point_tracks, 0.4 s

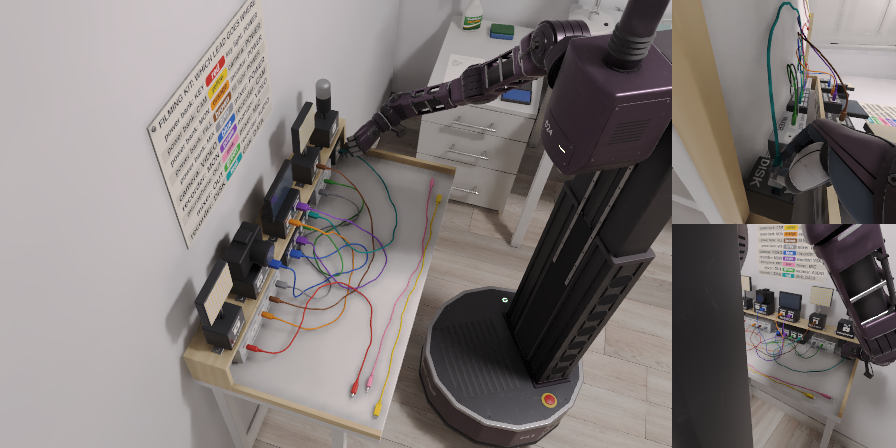R 32 -215 1734, -77 25 58, -27 70 -66, 1, tips 14 31 104, 13 53 106, 6 37 53, -8 36 47, -18 35 43. Base. Camera 2048, 0 -62 -78
0: (379.1, 136.0, 1.664)
1: (346.7, 147.6, 1.741)
2: (344.9, 152.1, 1.727)
3: (0.014, 0.031, 0.104)
4: (0.013, 0.053, 0.106)
5: (0.006, 0.037, 0.053)
6: (-0.008, 0.036, 0.047)
7: (-0.018, 0.035, 0.043)
base: (0.000, 0.000, 0.000)

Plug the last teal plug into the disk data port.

0: (375.9, 135.5, 1.665)
1: (343.7, 146.7, 1.742)
2: (341.9, 151.0, 1.729)
3: (0.018, 0.065, 0.084)
4: (0.021, 0.014, 0.082)
6: (-0.008, 0.035, 0.048)
7: (-0.018, 0.035, 0.042)
